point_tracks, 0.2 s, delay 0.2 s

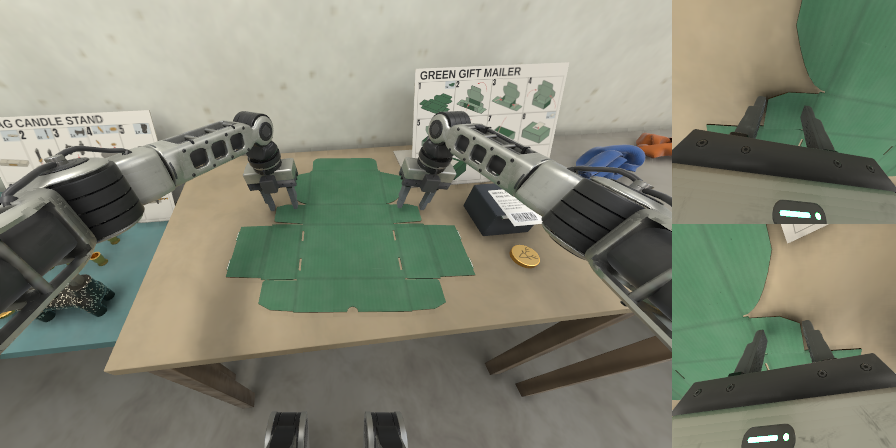R 197 -53 654, -13 66 74, 99 8 10, 50. L -136 -51 652, 13 65 75, 99 -9 -9, 50. Base. Head 0 49. Camera 485, 0 -66 -75
0: (429.6, 164.2, 0.565)
1: (397.7, 201.4, 0.651)
2: (423.6, 203.7, 0.658)
10: (267.2, 165.1, 0.562)
11: (295.7, 202.0, 0.649)
12: (269.4, 204.7, 0.655)
base: (0.000, 0.000, 0.000)
head: (0.000, 0.851)

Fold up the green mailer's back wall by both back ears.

0: (427.9, 164.7, 0.566)
1: (394.2, 200.9, 0.649)
2: (419.7, 204.2, 0.659)
10: (268.9, 165.5, 0.563)
11: (299.2, 201.5, 0.647)
12: (273.3, 205.1, 0.656)
